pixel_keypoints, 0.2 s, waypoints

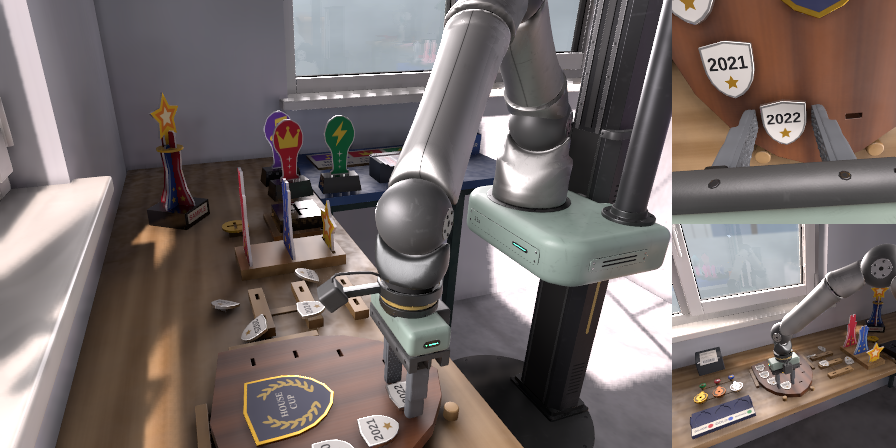R 80 197 575, 1 92 40, -30 -38 87, 49. Camera 444, -1 -92 -40

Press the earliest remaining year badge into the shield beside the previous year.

R576606497576748525564720472
